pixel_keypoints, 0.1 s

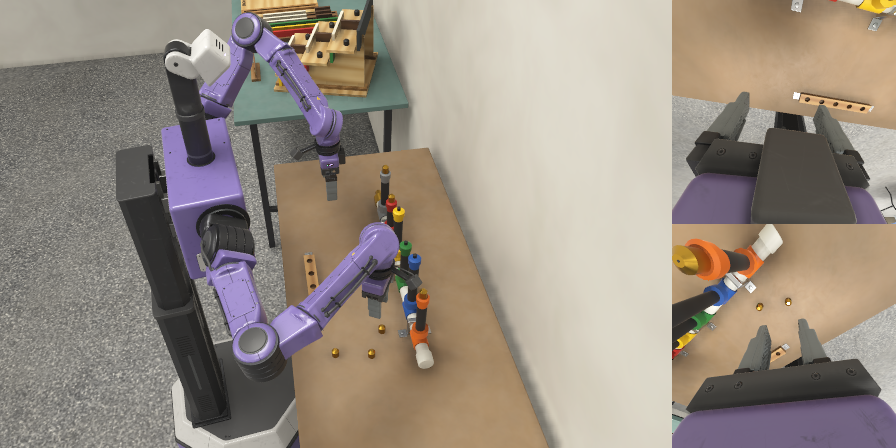R 100 190 1451, 4 72 69, -36 66 -66, 40. L -18 -112 1751, 4 72 69, 13 68 -72, 94. Base. Camera 2146, -4 -72 -69

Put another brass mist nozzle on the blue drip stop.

R534599534541635529528660533 L491389500 B500500500
